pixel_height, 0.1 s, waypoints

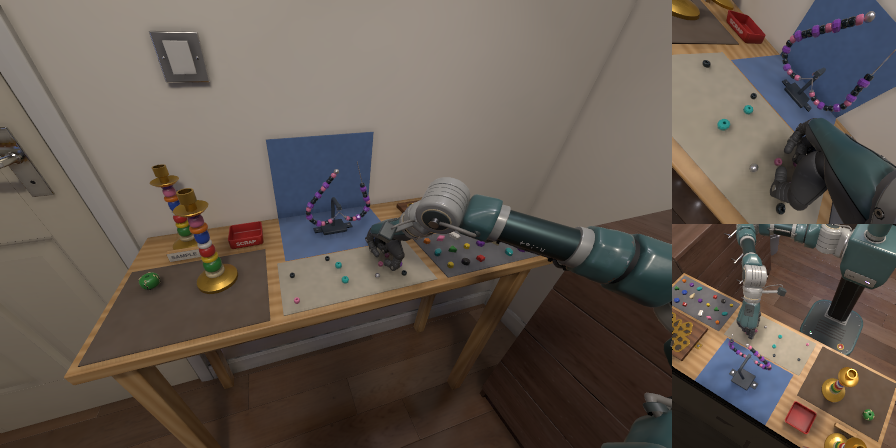R 108 390 428, 1 100 0, -53 0 85, 11, tips 18 28 106, 17 65 108, 6 43 74, -10 40 66, -22 39 59. Base. Head -18 33. Camera 400, 0 55 83, 100 0 0

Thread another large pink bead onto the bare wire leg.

R381263003500501499499t500499500i500500500m500500500r500500500l500500500 B499500500
